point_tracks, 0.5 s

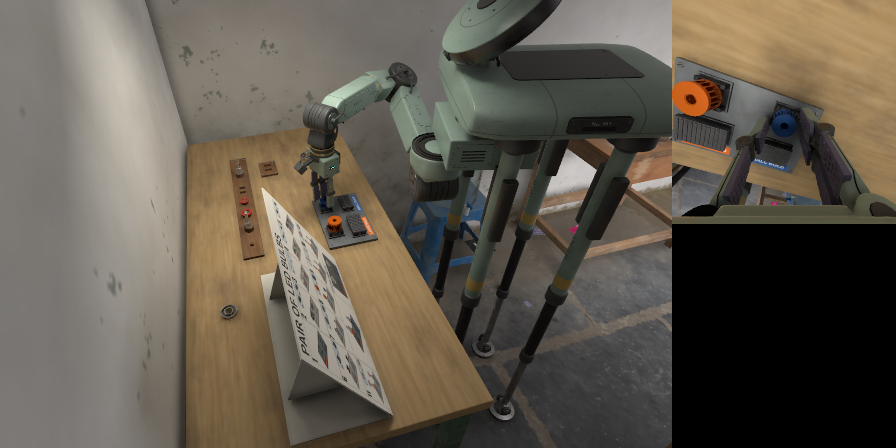R -32 -78 1195, 2 76 65, -57 -52 63, 40. Base. Camera 1657, -3 -76 -65
0: (322.1, 160.0, 1.117)
1: (329.9, 200.9, 1.176)
2: (318.3, 190.9, 1.214)
base: (0.000, 0.000, 0.000)

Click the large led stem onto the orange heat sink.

0: (295.5, 137.7, 1.124)
1: (303.3, 179.0, 1.186)
2: (295.4, 170.4, 1.220)
